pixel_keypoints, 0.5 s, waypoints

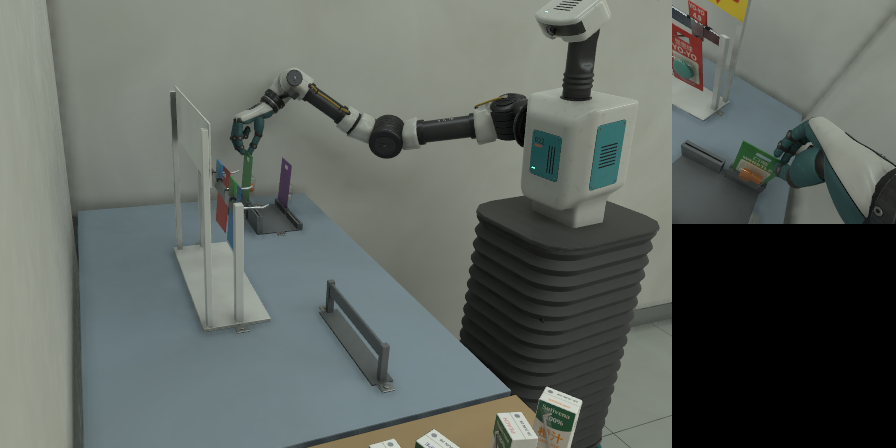R -248 -204 1620, -14 98 15, -90 -6 -44, 4, tips 15 37 125, 24 57 126, 7 55 126, -10 40 66, -22 39 59. Base. Camera 606, 6 -93 -37

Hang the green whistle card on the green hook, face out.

R415327502412393501407392503t502515495i498492498m499490496r500500497l501501498 B500500500
